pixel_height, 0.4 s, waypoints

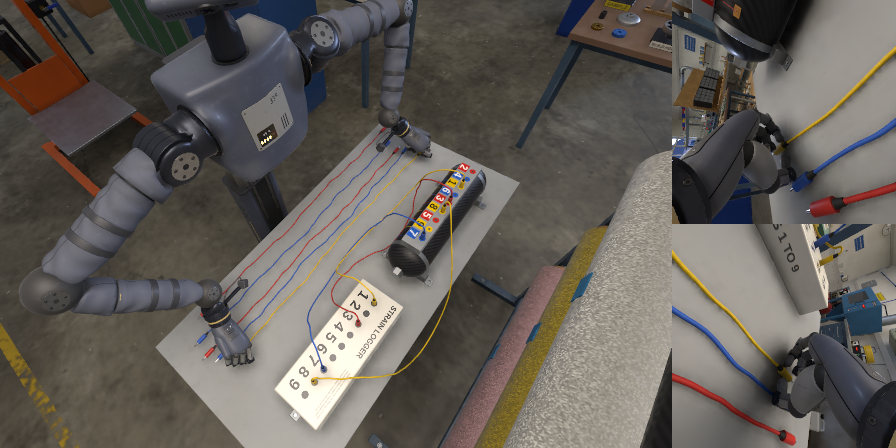R -352 980 176, -25 91 -34, 78 -2 -63, 10, tips 17 29 106, 18 65 107, 6 43 74, -10 40 66, -21 39 59. L 246 980 904, 25 91 33, -81 2 58, 10, tips 17 -29 106, 18 -65 107, 6 -44 75, -10 -40 66, -21 -39 59. Base. Camera 978, -6 85 52, 100 8 0

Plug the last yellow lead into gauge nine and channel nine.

R237355000500500500494t500503501i501495501m500500499r500500500l500500500 L419153000500513500494t500497501i501505501m500500499r500499500l501500500 B500500500
